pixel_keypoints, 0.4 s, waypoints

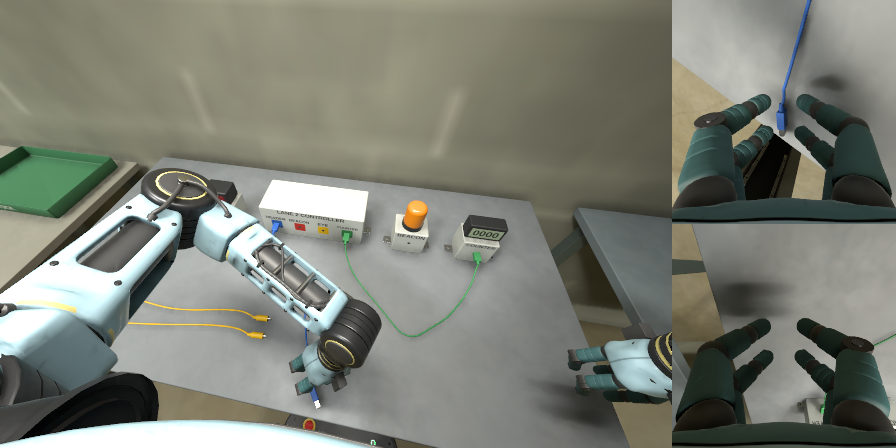R 428 259 428, 0 63 77, -98 -15 13, 24, tips 19 -20 131, 19 20 131, -19 19 131, -19 -19 131. L -40 296 511, -28 66 70, 89 -10 45, 23, tips 19 19 131, 19 -20 131, -19 -19 131, -19 19 131. Base. Head 12 50. Camera 637, 0 -64 -77

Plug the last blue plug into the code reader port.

R825707500770735500738725501t500500500i500499500m500500500r500501500 L494696542485720526473728539t500495499i500507498m500507498r500493498 B500500500 E499500
